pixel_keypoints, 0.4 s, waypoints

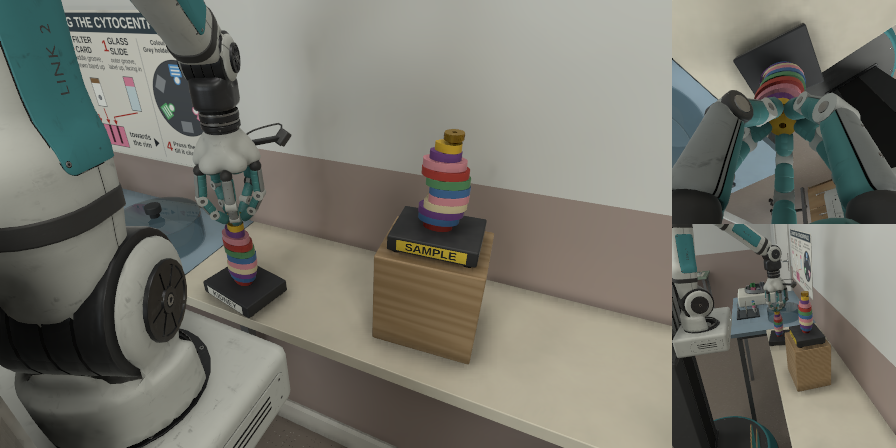R -172 -20 707, 3 85 52, -45 47 -75, 20, tips 0 -15 147, 13 -4 146, 10 14 146, -12 17 147, -19 -5 147. Camera 523, -3 -86 -51

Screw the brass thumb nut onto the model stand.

R389385498408483480393485515t498511494i489503493m484487488r512483488l520509487
